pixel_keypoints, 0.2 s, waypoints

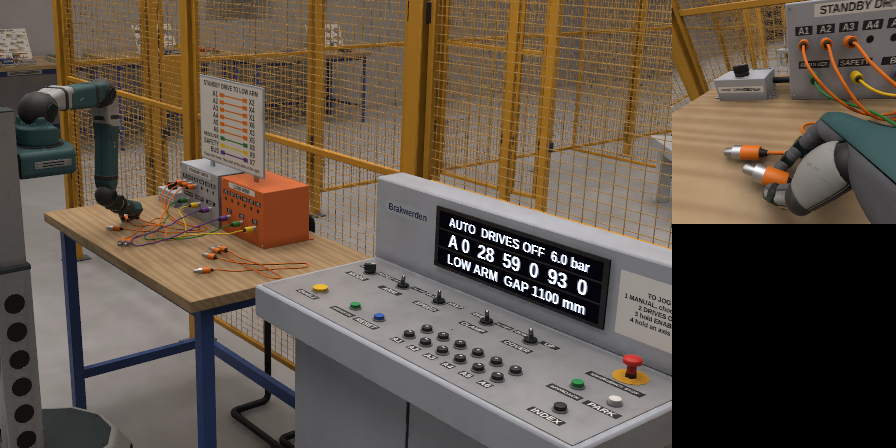R -772 -21 3442, -34 49 80, 89 -10 44, 6, tips 15 31 124, 16 60 126, 7 44 66. Base. Camera 1824, 2 -96 -28

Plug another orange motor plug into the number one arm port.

R298465500291491501295490499t501510497i501490497m500500497 B500500500
